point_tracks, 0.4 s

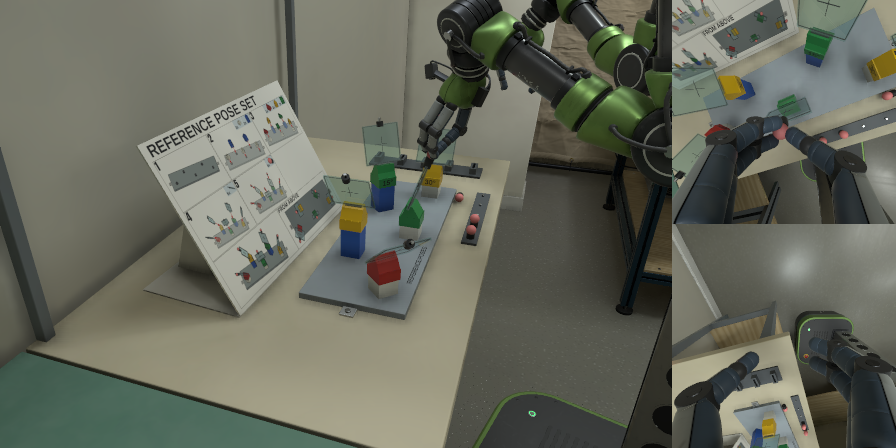R 466 -353 1451, -2 93 38, 87 19 -45, 54, tips 0 -36 145, 12 35 146, -12 35 146. L 178 -135 1015, -34 81 48, 72 -11 69, 4, tips 0 10 142, 12 -10 145, -12 -12 146. Base. Camera 550, 0 -88 -47
0: (524.5, 35.0, 1.406)
1: (503.3, 83.2, 1.467)
2: (532.8, 85.7, 1.435)
3: (0.000, -0.036, 0.145)
4: (0.012, 0.035, 0.146)
5: (-0.012, 0.035, 0.146)
10: (464.6, 84.9, 0.957)
11: (438.7, 147.2, 1.023)
12: (430.5, 147.4, 1.006)
13: (0.000, 0.010, 0.142)
14: (0.012, -0.010, 0.145)
15: (-0.012, -0.012, 0.146)
base: (0.000, 0.000, 0.000)

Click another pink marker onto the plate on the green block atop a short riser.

0: (524.7, 35.0, 1.406)
1: (503.4, 83.2, 1.468)
2: (533.2, 85.8, 1.434)
10: (464.0, 86.6, 0.958)
11: (440.1, 148.6, 1.028)
12: (428.2, 149.0, 1.004)
13: (0.000, 0.018, 0.144)
14: (0.012, -0.018, 0.146)
15: (-0.012, -0.019, 0.146)
